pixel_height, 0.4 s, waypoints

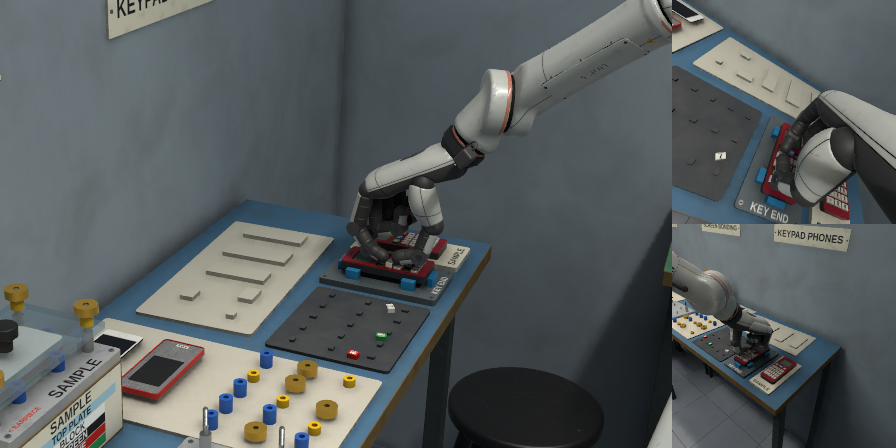R 109 671 1476, -4 100 -7, -91 -1 42, 0, tips 24 53 154, 26 79 157, 9 63 91, -14 60 81, -31 59 74. Base. Camera 705, 2 38 92, 100 -5 0

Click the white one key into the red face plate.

R389264032505500498500t501504498i501497497m500500501r500500500l501500500 B500500500
